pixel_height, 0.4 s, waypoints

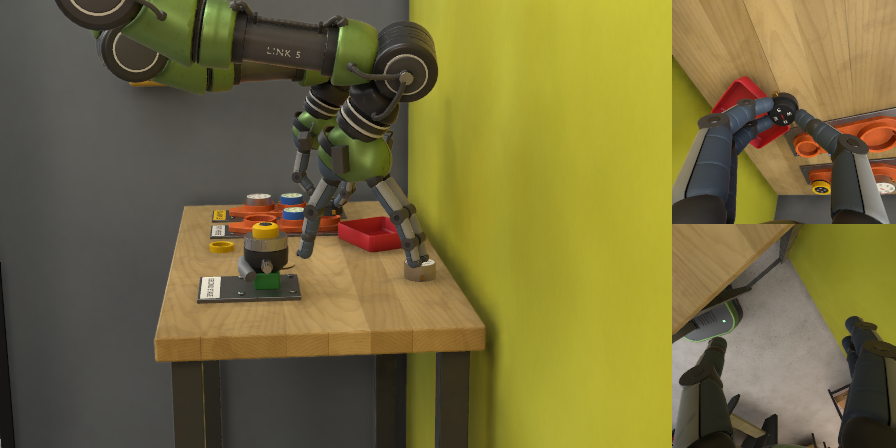R 26 343 1302, 6 100 0, 90 -6 -43, 126, tips 0 -75 146, 12 74 147, -12 74 147. L -14 395 1845, 15 99 0, -92 14 36, 21, tips 0 19 145, 12 -20 147, -12 -19 147. Base. Camera 481, 0 23 97, 100 1 0

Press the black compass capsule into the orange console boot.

R359249138 L328190089500555512485t500484495i500514495m500516494 B500500500
